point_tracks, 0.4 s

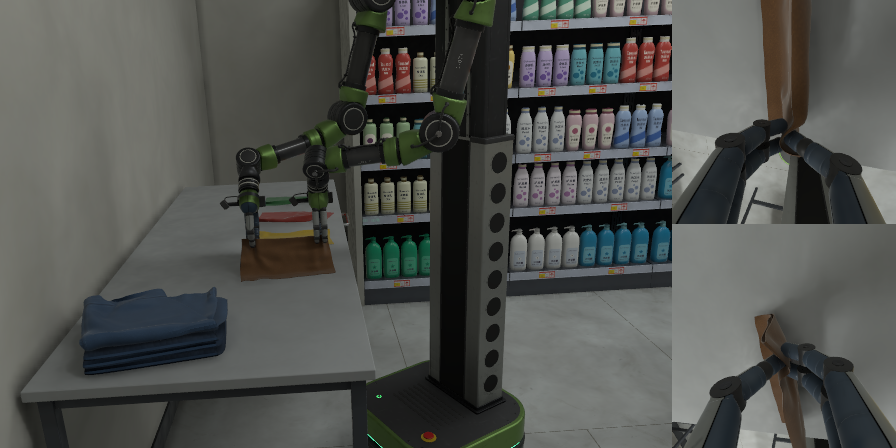R -243 52 1734, 6 99 16, -6 -15 99, 0, tips 0 -6 145, 12 5 146, -12 4 146. L -45 40 1745, 6 99 15, -6 -15 99, 0, tips 0 8 144, 12 -5 146, -12 -4 146. Base. Camera 1452, -4 -95 -30
0: (248.3, 200.1, 1.716)
1: (251.3, 241.5, 1.725)
2: (251.8, 240.3, 1.744)
3: (0.000, -0.006, 0.145)
4: (0.012, 0.005, 0.146)
5: (-0.012, 0.004, 0.146)
10: (317.2, 196.1, 1.727)
11: (319.6, 236.1, 1.755)
12: (319.8, 237.3, 1.735)
13: (0.000, 0.008, 0.144)
14: (0.012, -0.005, 0.146)
15: (-0.012, -0.004, 0.146)
base: (0.000, 0.000, 0.000)

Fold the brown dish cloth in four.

0: (251.7, 210.3, 1.798)
1: (253.8, 250.0, 1.787)
2: (254.4, 249.8, 1.807)
3: (0.000, 0.022, 0.126)
4: (0.012, -0.017, 0.134)
5: (-0.012, -0.017, 0.135)
10: (317.6, 206.1, 1.809)
11: (320.0, 245.5, 1.817)
12: (320.1, 245.6, 1.797)
13: (0.000, -0.019, 0.128)
14: (0.012, 0.018, 0.133)
15: (-0.012, 0.017, 0.134)
